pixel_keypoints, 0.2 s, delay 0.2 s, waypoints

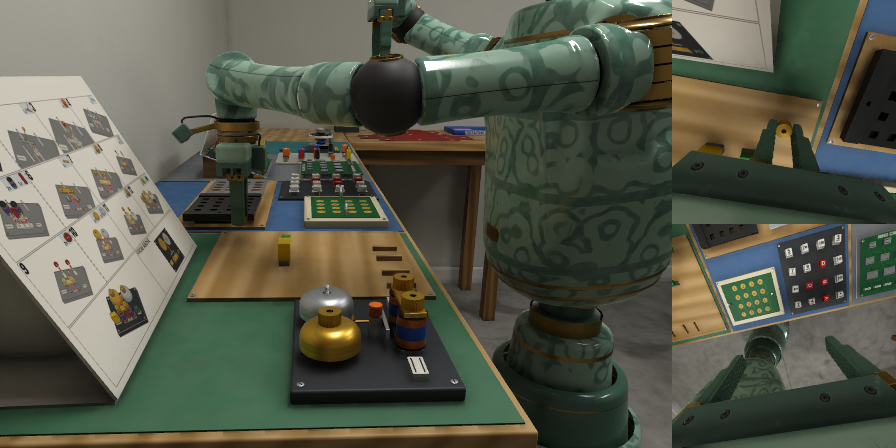R 91 -341 1094, -1 96 27, -6 -27 96, 110. L -157 -15 871, -2 96 26, 0 -26 96, 21. Base. Camera 266, 1 -96 -27

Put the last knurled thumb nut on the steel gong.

R545157499548249499539252499 L418343389419463393421471395 B500500500
